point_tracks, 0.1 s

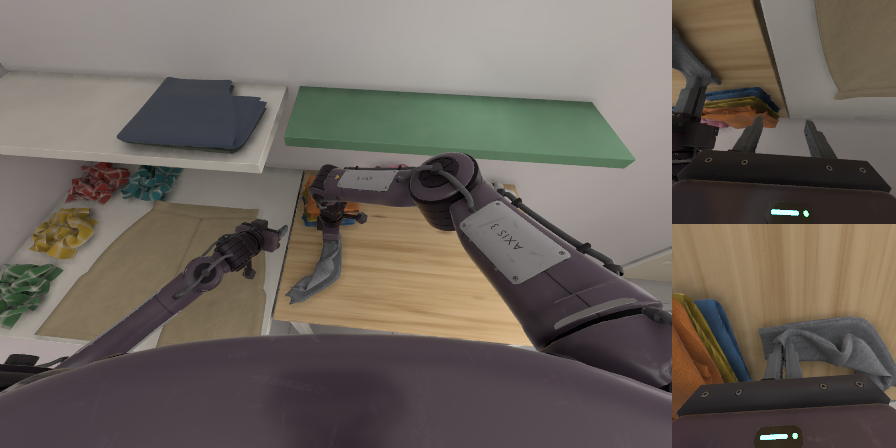R -12 52 821, 0 55 83, -6 83 -55, 4. L -189 8 751, 20 -29 94, -96 -24 13, 60. Base. Head 0 58. Camera 756, 0 -53 -85
0: (331.0, 218.1, 0.721)
1: (331.6, 235.4, 0.828)
2: (331.1, 241.7, 0.815)
10: (252.8, 239.1, 0.638)
11: (261.0, 222.4, 0.756)
12: (285.2, 228.6, 0.746)
base: (0.000, 0.000, 0.000)
head: (-0.001, 1.013)

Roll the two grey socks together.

0: (331.0, 217.4, 0.725)
1: (331.8, 234.1, 0.834)
2: (330.9, 242.8, 0.814)
10: (252.7, 239.1, 0.639)
11: (261.0, 222.4, 0.756)
12: (285.2, 228.6, 0.746)
base: (0.000, 0.000, -0.001)
